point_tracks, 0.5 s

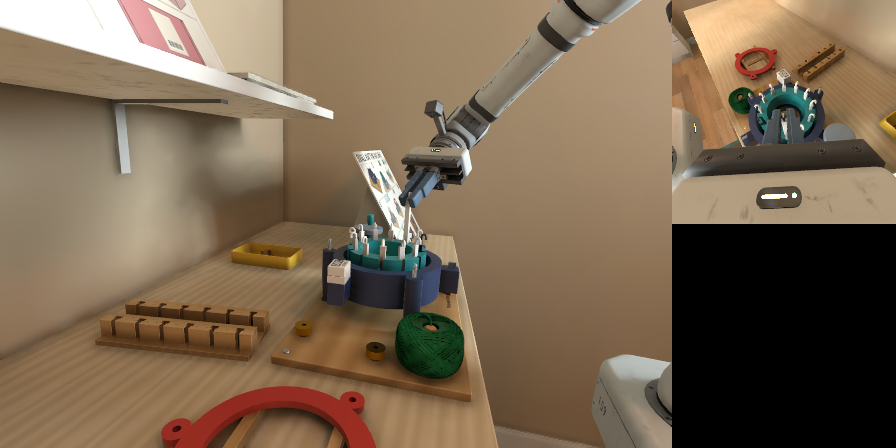R 126 -43 608, -59 67 -45, -71 -17 68, 8. Base. Camera 1060, 3 -98 -22
0: (441.0, 156.2, 0.662)
1: (416.0, 198.5, 0.599)
2: (402.1, 196.5, 0.618)
base: (0.000, 0.000, 0.000)

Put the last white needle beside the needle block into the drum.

0: (440.2, 161.8, 0.665)
1: (413.3, 204.3, 0.604)
2: (403.3, 202.7, 0.618)
